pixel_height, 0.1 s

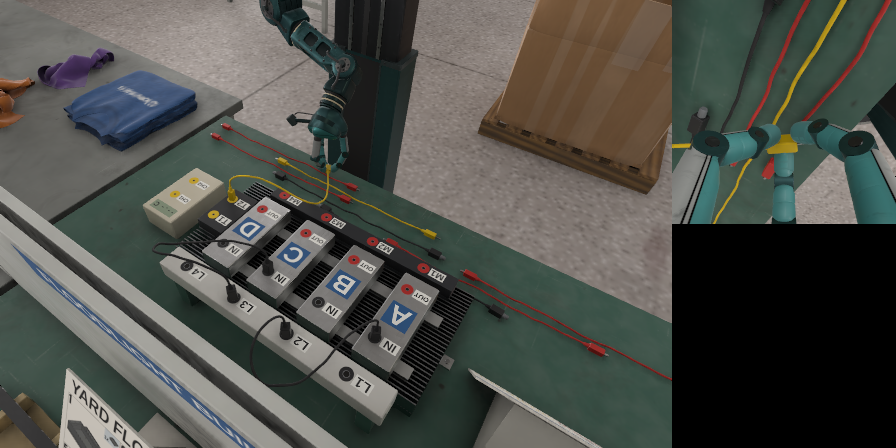R -6 721 864, -2 98 -21, 60 18 78, 14, tips 0 -12 151, 14 8 152, -15 9 153. Base. Camera 769, 2 74 67, 100 -3 0

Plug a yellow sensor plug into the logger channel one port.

R325167070484529498486t500503499i492496496m512493494 B500500500
